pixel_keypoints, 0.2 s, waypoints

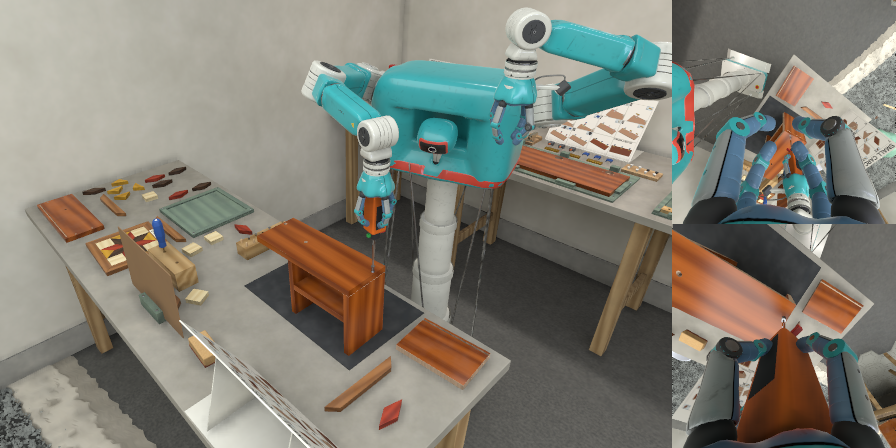R 92 -11 1136, 1 85 53, 51 45 -74, 35, tips 0 -25 122, 26 0 122, 0 23 122, -22 0 122. L 363 -185 1013, 1 86 52, 56 42 -71, 29, tips 0 21 123, 22 0 123, 0 -21 123, -22 0 123. Base. Camera 967, -2 -85 -52

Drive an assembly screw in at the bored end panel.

R539429505532491500542503510t499533478i456499465m498456459r543499465 L680284498677373501661364497t500499500i500500500m500500500r500500500 B500500500
